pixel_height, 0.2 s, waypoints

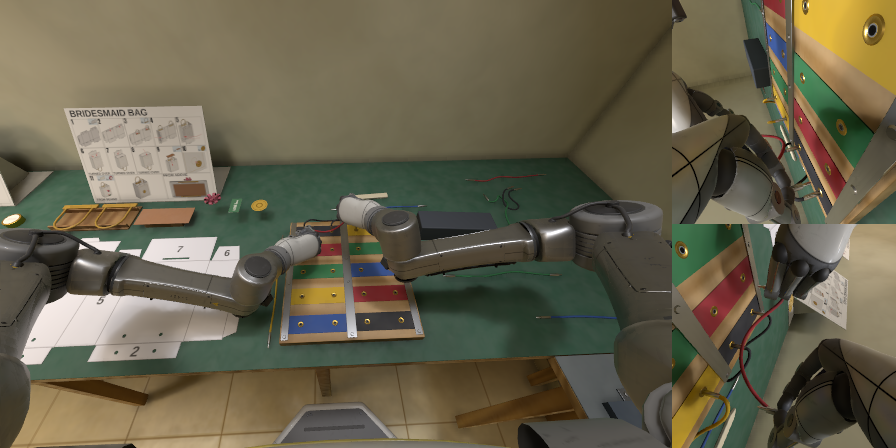R 61 500 499, 24 52 82, -96 -1 28, 0, tips 18 43 123, 20 58 124, 7 49 68, -11 47 60. L -94 556 442, -20 47 86, -97 0 -22, 0, tips 18 -42 123, 19 -57 124, 7 -48 68, -11 -46 60. Base. Head -2 49. Camera 628, 0 75 66, 100 0 0

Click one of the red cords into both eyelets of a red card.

R358216104504496498500t501511495i501491495m500500500r500500500 L301240060498500499500t501489496i502510494m500500501r500500500
